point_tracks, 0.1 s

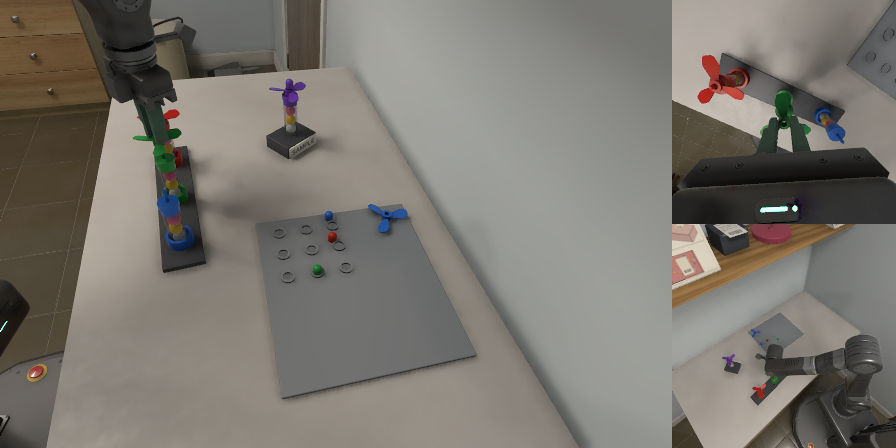R -301 -153 697, -5 69 72, 75 51 -43, 17. Base. Camera 573, 5 -69 -72
0: (134.1, 62.2, 0.610)
1: (149.0, 127.2, 0.705)
2: (161.5, 136.3, 0.689)
base: (0.000, 0.000, 0.000)

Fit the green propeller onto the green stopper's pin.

0: (135.7, 67.2, 0.616)
1: (151.1, 131.7, 0.709)
2: (161.9, 139.6, 0.695)
